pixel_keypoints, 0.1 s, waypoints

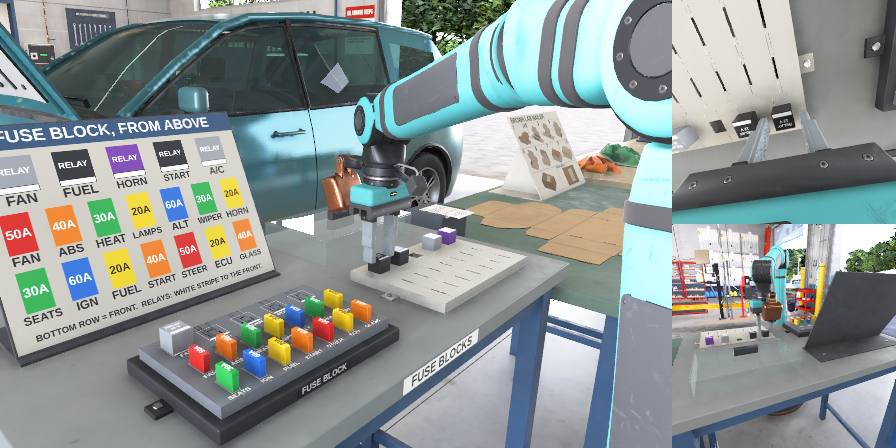R 74 48 909, -2 96 28, -68 20 -71, 42. Camera 354, 1 -96 -28

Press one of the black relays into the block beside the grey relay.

R545447503553542503531555503
